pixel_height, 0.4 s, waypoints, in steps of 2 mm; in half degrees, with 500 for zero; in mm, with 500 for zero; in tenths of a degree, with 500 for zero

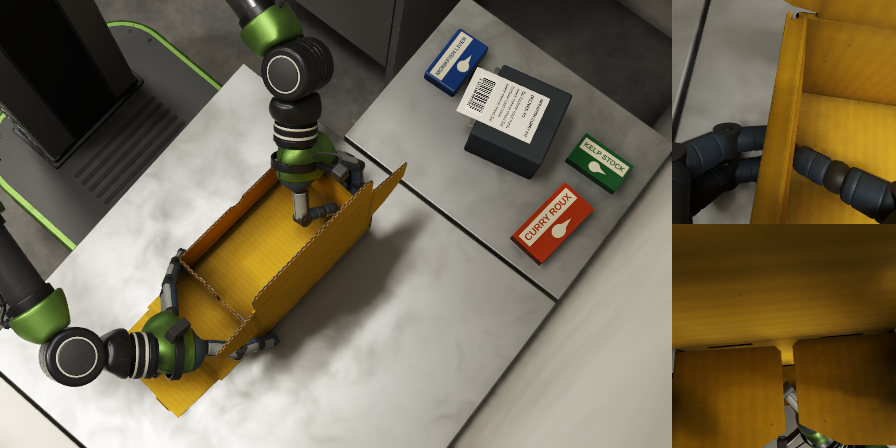R -147 1223 207, 55 56 62, -75 0 66, 126, tips 0 -86 138, 12 85 140, -12 88 137. L 16 1238 347, 47 81 -35, -63 3 -77, 11, tips 0 14 128, 12 -14 133, -12 -15 132. Base. Camera 2030, 1 97 25, 100 -1 0

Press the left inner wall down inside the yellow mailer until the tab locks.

R226298403500500500500t500505503i500495502m500494503 L342202400500505498505t500504499i500498499m500498499 B500500500
